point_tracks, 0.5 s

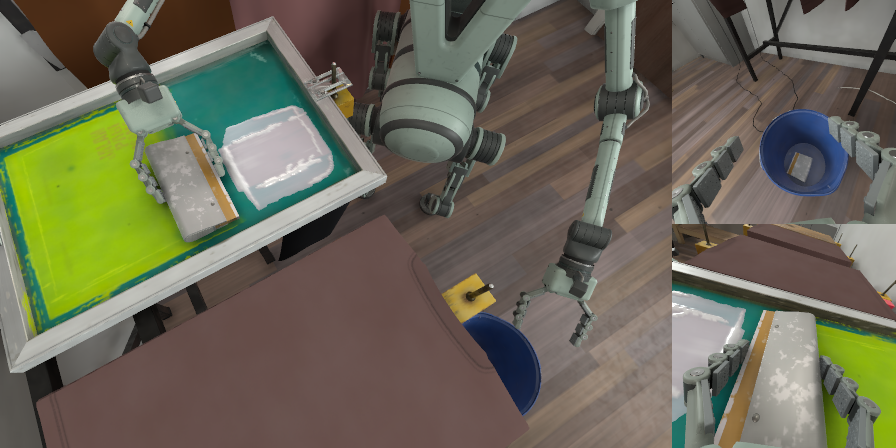R -257 -70 637, 40 88 24, -87 45 -22, 97. L 473 253 814, -24 94 24, -95 -28 12, 116. Camera 1332, 0 -37 -93
0: (154.9, 119.0, 0.608)
1: (221.0, 169.9, 0.650)
2: (157.9, 198.0, 0.624)
10: (564.5, 286.9, 0.786)
11: (513.2, 325.2, 0.822)
12: (574.5, 344.0, 0.806)

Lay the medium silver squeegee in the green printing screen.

0: (154.6, 118.8, 0.607)
1: (225.6, 167.6, 0.651)
2: (152.3, 200.3, 0.621)
10: (564.5, 286.9, 0.786)
11: (513.2, 325.2, 0.822)
12: (574.5, 343.9, 0.806)
